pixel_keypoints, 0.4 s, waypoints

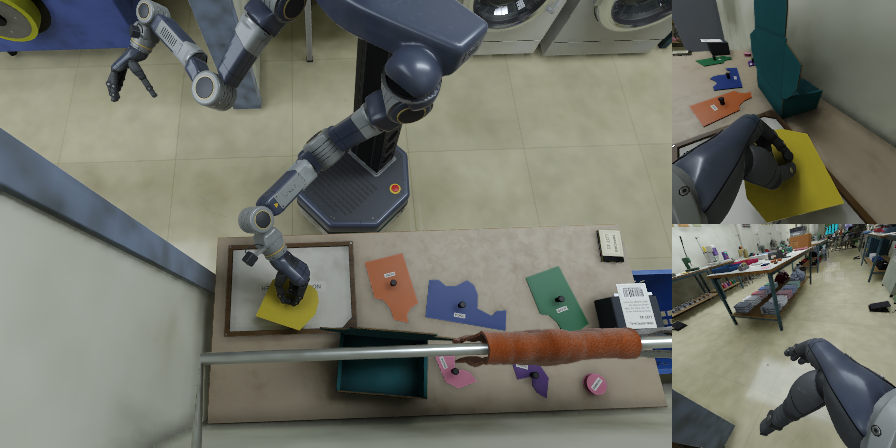R -608 -386 1217, 8 89 45, -99 11 -3, 96, tips 15 -12 123, 21 106 124, 4 106 125, -13 107 122, -28 104 102. L -120 199 1055, -17 84 52, -96 -25 9, 4, tips 16 -32 124, 16 -58 126, 7 -44 65, -10 -42 58, -22 -41 52. Base. Camera 1133, 0 -31 -95

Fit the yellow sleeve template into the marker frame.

R286243500 L453560509453615507460614509t500493499i501507498m500500500r500501501l501501501 B500500500
